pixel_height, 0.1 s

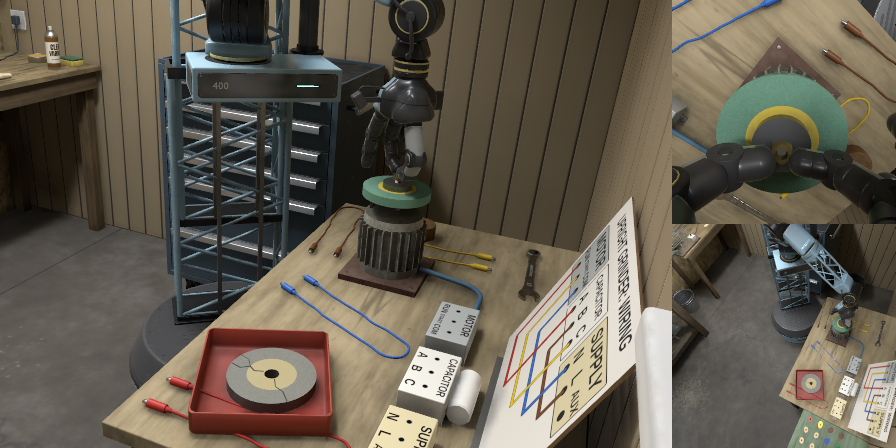R 139 376 1094, 0 100 0, -26 0 96, 10, tips 0 -19 157, 30 95 176, 0 14 160, -30 97 176. Base. Camera 575, 3 40 91, 100 -7 0

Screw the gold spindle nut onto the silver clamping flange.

R398174197500552500490t500506497i500500500m500491495r500500500 B500500500
